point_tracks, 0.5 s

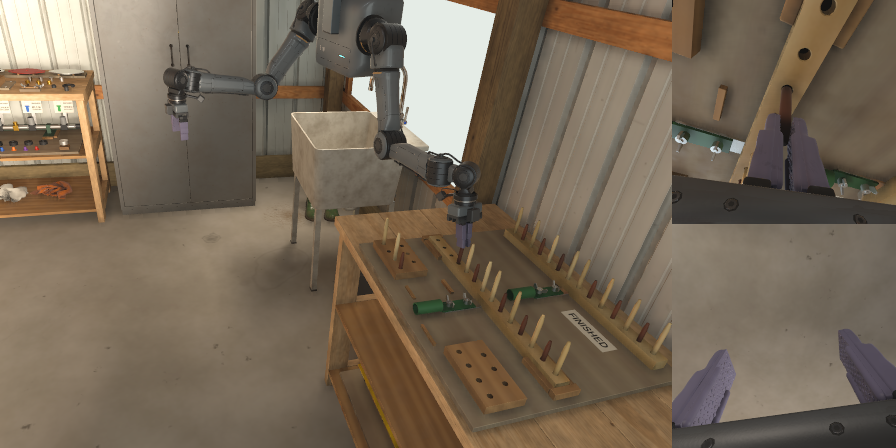R -609 -358 1892, -9 86 50, 54 47 -70, 94. L 384 56 1459, 4 95 30, 87 -18 46, 10. Base. Camera 870, 9 -86 -50
0: (176.6, 101.1, 1.831)
1: (174.6, 126.7, 1.932)
2: (183.7, 136.4, 1.852)
10: (464.1, 203.2, 1.423)
11: (466.2, 240.7, 1.466)
12: (458.7, 242.7, 1.452)
base: (0.000, 0.000, 0.000)

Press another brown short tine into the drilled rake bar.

10: (461.2, 212.7, 1.440)
11: (462.2, 249.9, 1.480)
12: (457.3, 251.2, 1.471)
